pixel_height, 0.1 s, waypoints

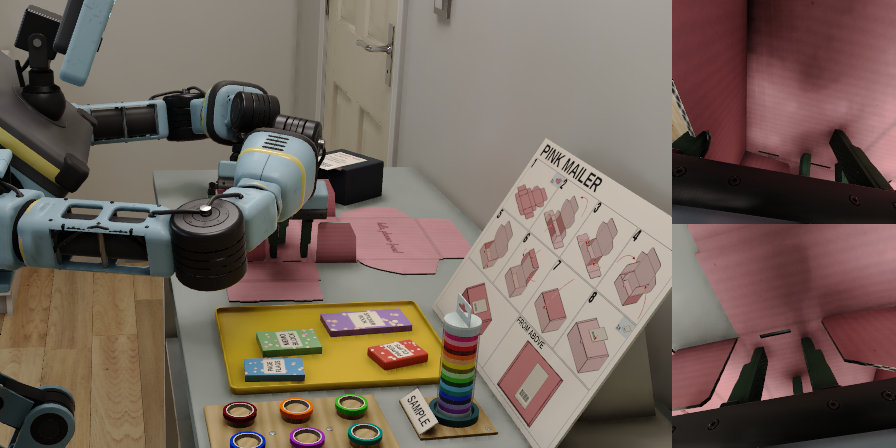R -50 582 1531, -3 97 24, -99 1 -16, 40. L -125 577 1582, -2 94 -34, 99 6 12, 110. Base. Camera 599, 2 33 94, 100 -5 0

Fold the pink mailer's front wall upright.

R287255005499501501501 L247239010500500500499 B500500500
